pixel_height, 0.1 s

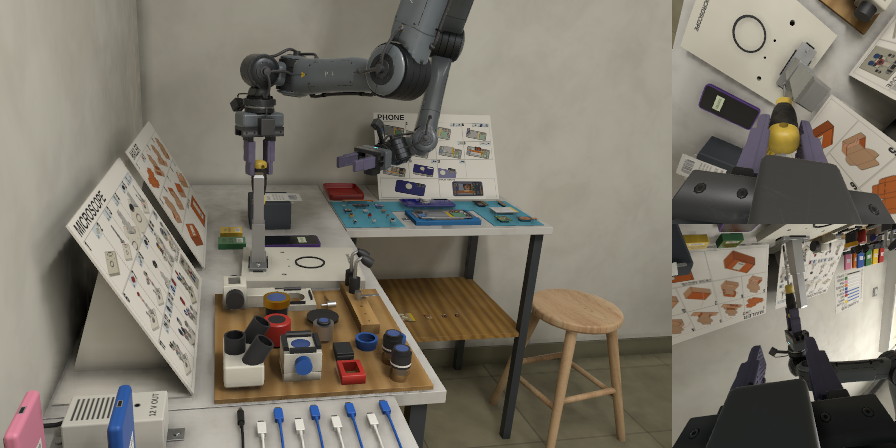R 50 325 1527, -68 6 -73, 73 0 -68, 46. L -154 293 1280, 1 100 -4, -86 -1 -51, 32. Base. Camera 515, 2 31 95, 100 -5 0

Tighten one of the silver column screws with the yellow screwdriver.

R348163190500500500500 L258170217500500500490 B500500500
